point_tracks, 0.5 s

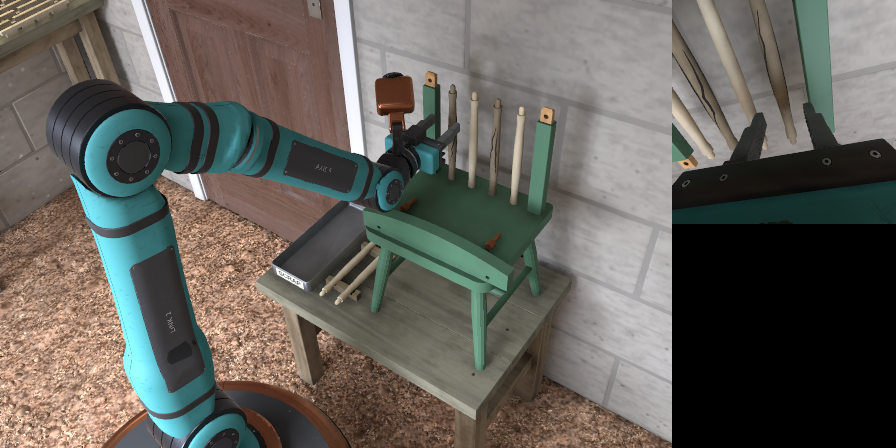R 213 -198 1375, 63 -58 52, -77 -37 52, 48. Camera 1242, -11 -73 -68
0: (406.7, 155.8, 1.313)
1: (455.8, 129.4, 1.357)
2: (427.1, 119.3, 1.392)

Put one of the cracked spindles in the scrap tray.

0: (408.8, 159.0, 1.326)
1: (453.3, 131.3, 1.375)
2: (432.9, 124.0, 1.401)
